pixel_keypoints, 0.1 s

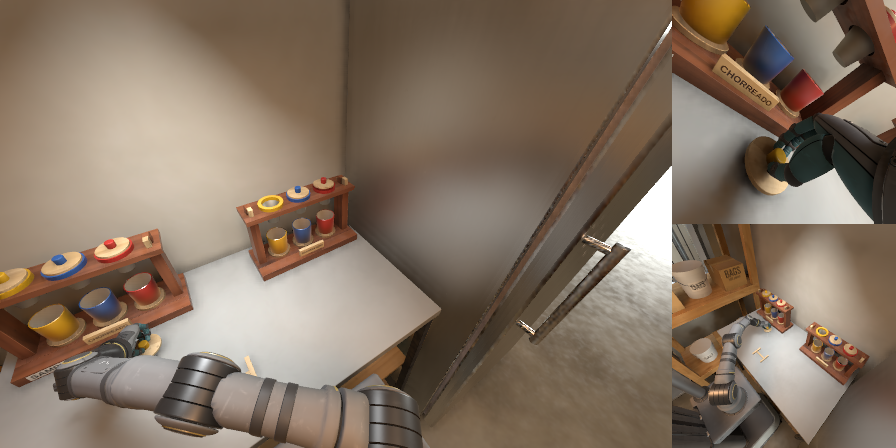R -513 321 687, -5 64 77, -20 -76 62, 15, tips 13 26 104, 20 54 105, 5 54 105. Base. Camera 710, 0 -78 -62

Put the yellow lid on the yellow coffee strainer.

R278633469305665480307652467t501507498i499495499m500496499 B500500500
